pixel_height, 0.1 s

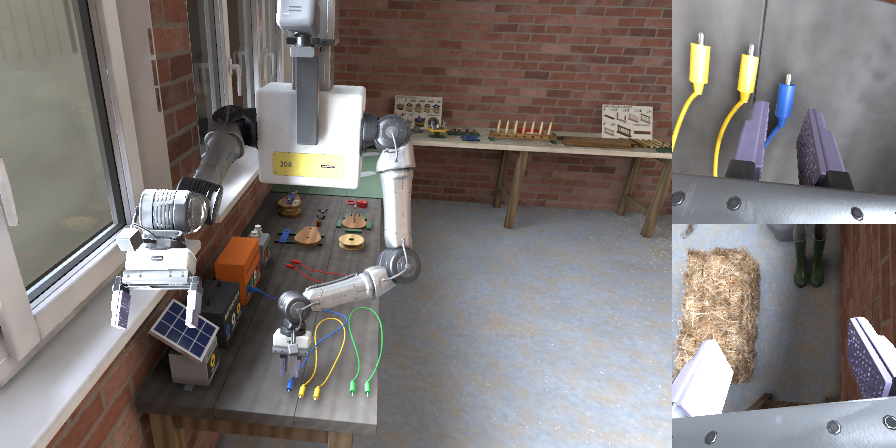R -258 428 573, 5 71 -70, -100 -1 -8, 94. L -94 872 958, -3 94 -33, -100 0 9, 26. Base. Camera 919, 1 42 91, 100 -3 0

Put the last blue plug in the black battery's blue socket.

R155318491 L290376027494498501500 B500500500
